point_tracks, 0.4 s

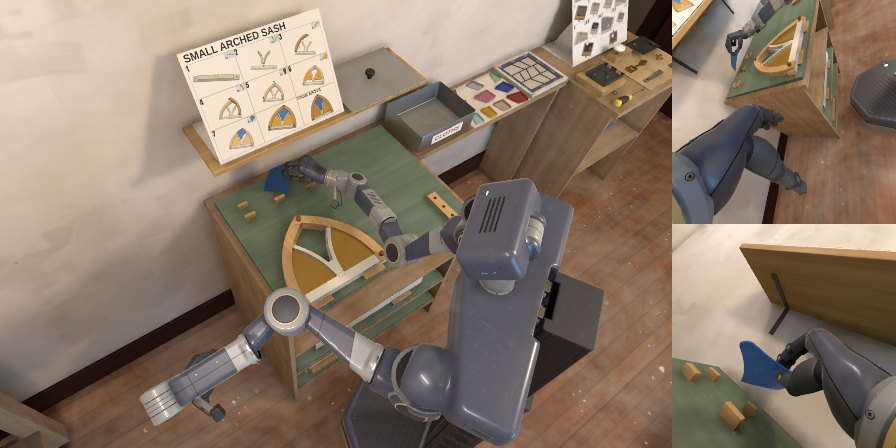R -170 -164 1567, -87 11 48, -44 -61 -66, 0, tips 14 40 123, 24 51 125, 7 55 124, -11 42 57, -22 42 51. L -295 393 1148, -4 58 81, -37 75 -56, 96, tips 15 12 123, 21 -106 124, 4 -106 125, -13 -107 122, -28 -104 102. Base. Camera 1314, 4 -58 -81
0: (315.0, 168.5, 1.510)
1: (286.2, 176.4, 1.574)
2: (283.2, 172.4, 1.560)
3: (0.014, 0.040, 0.123)
4: (0.024, 0.051, 0.125)
5: (0.007, 0.055, 0.124)
6: (-0.011, 0.042, 0.057)
7: (-0.022, 0.042, 0.051)
10: (206.5, 365.9, 1.050)
11: (203.3, 404.8, 1.116)
12: (227.2, 360.8, 1.180)
13: (0.015, 0.012, 0.123)
14: (0.021, -0.106, 0.124)
15: (0.004, -0.106, 0.125)
16: (-0.013, -0.107, 0.122)
17: (-0.028, -0.104, 0.102)
base: (0.000, 0.000, 0.000)

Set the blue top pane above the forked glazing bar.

0: (317.1, 166.7, 1.500)
1: (286.7, 173.1, 1.558)
2: (284.0, 168.9, 1.544)
3: (0.016, 0.052, 0.118)
4: (0.021, 0.043, 0.121)
5: (0.006, 0.048, 0.121)
6: (-0.011, 0.043, 0.056)
7: (-0.021, 0.041, 0.052)
10: (206.5, 365.8, 1.051)
11: (203.3, 404.8, 1.116)
12: (227.2, 360.8, 1.180)
